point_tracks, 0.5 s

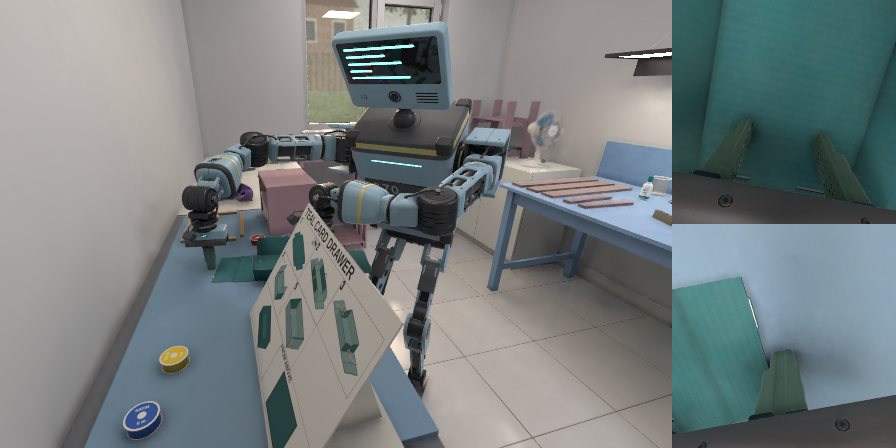R -370 123 972, 0 92 38, -99 5 -12, 0. L -71 111 997, -19 92 35, -13 -38 92, 60. Base. Camera 509, 1 -92 -38
0: (204.3, 227.1, 0.926)
1: (214.0, 264.0, 0.973)
2: (207.0, 264.4, 0.971)
10: (318.6, 223.2, 0.955)
11: (311.1, 253.2, 1.033)
12: (312.8, 265.7, 0.960)
base: (0.000, 0.000, 0.000)

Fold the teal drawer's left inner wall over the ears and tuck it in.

0: (207.9, 227.4, 0.927)
1: (217.7, 264.1, 0.975)
2: (210.7, 264.5, 0.972)
10: (318.4, 228.8, 0.959)
11: (311.3, 258.1, 1.038)
12: (312.9, 271.1, 0.966)
